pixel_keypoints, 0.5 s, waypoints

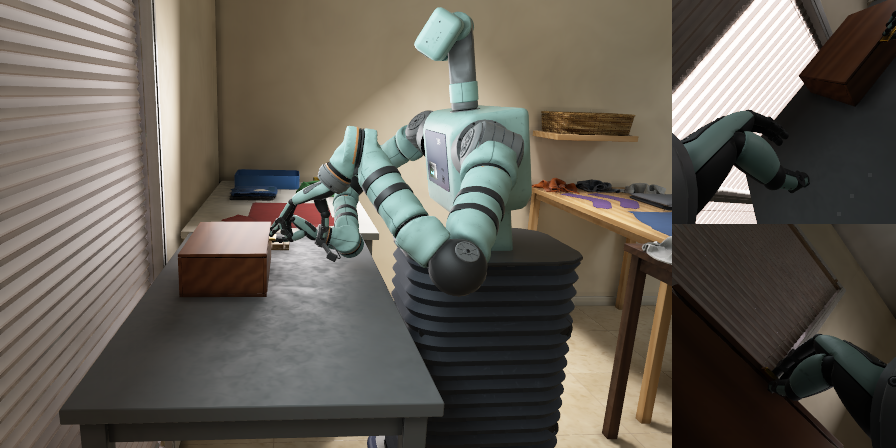R -165 30 1410, -93 38 2, -37 -89 -25, 3, tips 12 28 105, 18 44 105, 4 44 105. L -59 19 1049, -4 95 30, 99 7 -9, 52, tips 13 -7 104, 18 -72 105, 4 -72 105. Base. Camera 478, 3 -97 -24

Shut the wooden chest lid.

R479493501438522500436515501t503515495i500498499m501493497 L470424500488515500449511500t500500500i500500500m500500500 B500500500
